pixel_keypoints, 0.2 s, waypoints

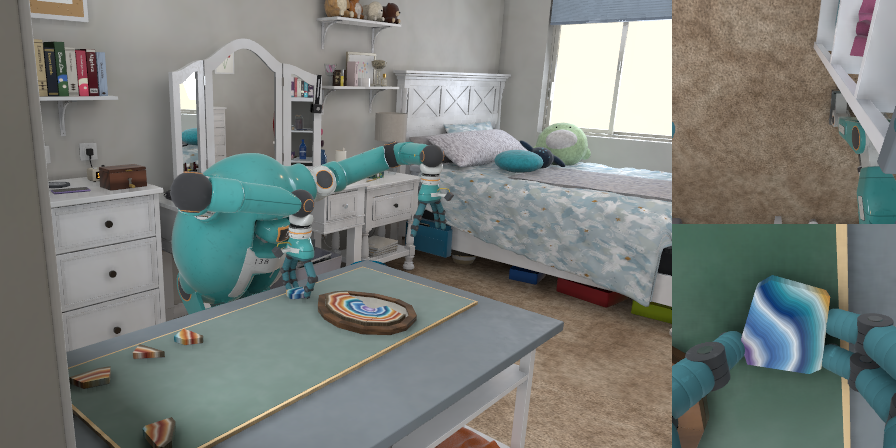R -96 174 1522, -2 97 25, -66 -20 72, 42, tips 0 -31 145, 12 30 147, -12 28 147. L 296 14 1847, -2 97 25, -70 16 -70, 126, tips 0 75 145, 12 -74 147, -12 -74 147. Base. Camera 575, 2 -97 -25

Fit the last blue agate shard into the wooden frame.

R463524498469592501458585495t500511497i500492499m500492498 B500500500
